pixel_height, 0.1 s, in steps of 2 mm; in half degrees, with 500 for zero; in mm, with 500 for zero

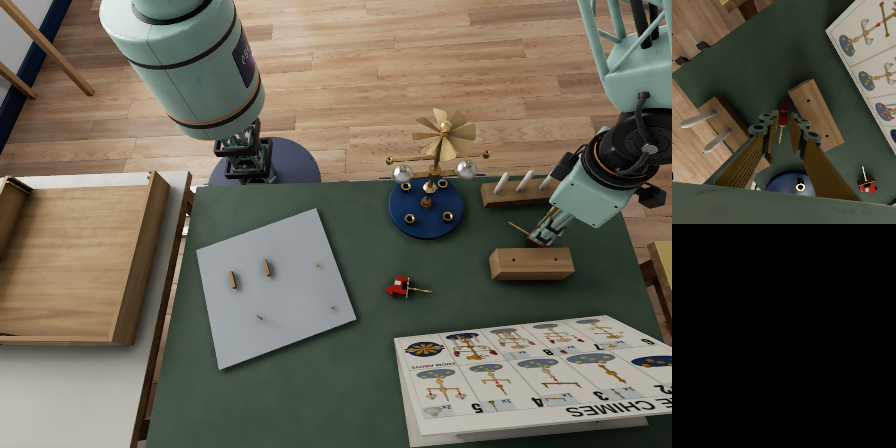R 355 732 301, 0 100 -1, -63 -1 -78, 23. Camera 1602, -9 91 41, 100 10 0

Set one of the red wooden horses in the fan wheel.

R543231430500500500500
